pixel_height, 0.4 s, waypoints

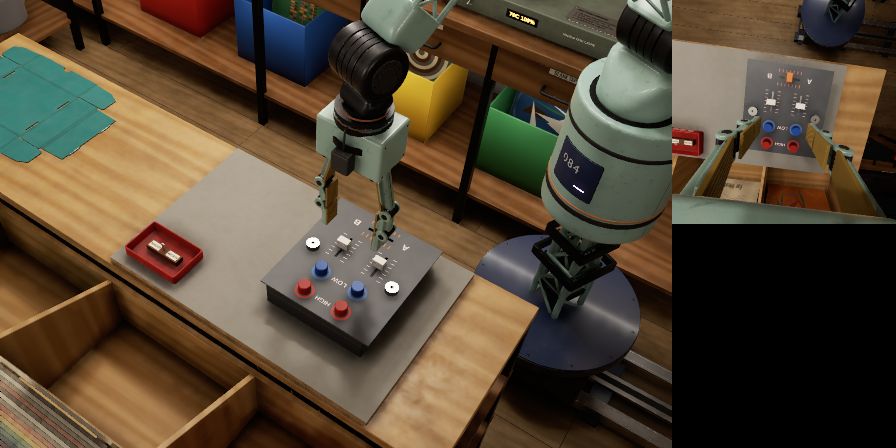R 66 953 844, 0 100 0, 82 0 -57, 90. Base. Camera 1154, 3 75 66, 100 -4 0

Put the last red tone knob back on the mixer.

done
